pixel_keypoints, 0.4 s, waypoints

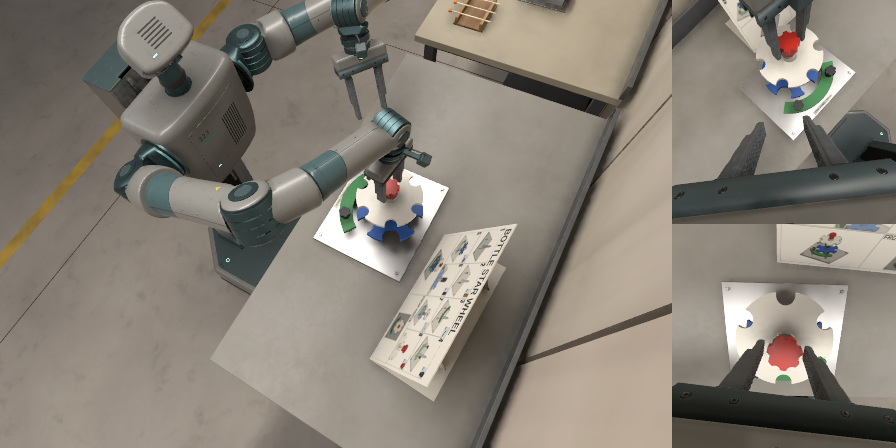R 142 -97 1132, 11 40 91, -60 76 -26, 63. L 93 -307 1138, 25 69 68, -93 37 -4, 62. Base. Camera 1204, -12 -40 -91

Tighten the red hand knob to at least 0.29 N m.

R552409500546426505558464494 L524265500520336500548320500 B500500500
